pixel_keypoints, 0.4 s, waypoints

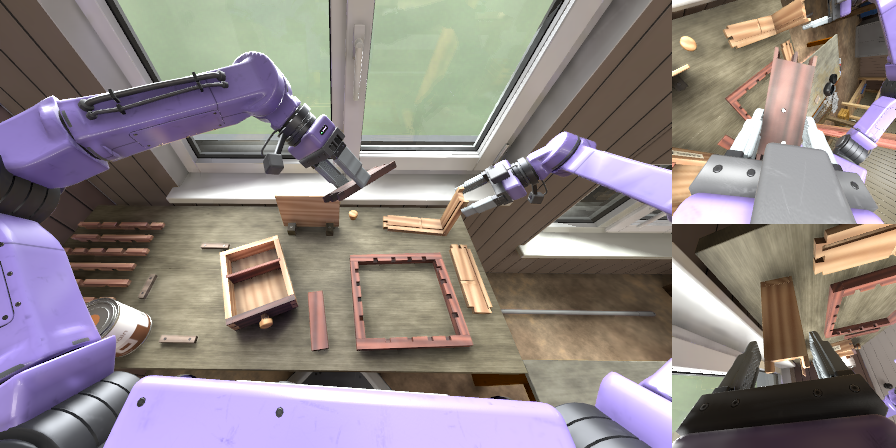R 352 -65 614, -65 40 64, -11 79 -60, 68. L 29 -84 434, 69 58 44, 53 1 -85, 56. Base. Head 3 53. Camera 583, 0 -61 -79

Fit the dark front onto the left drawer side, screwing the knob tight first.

R677428500 L491401512551459472536455473 B500500500
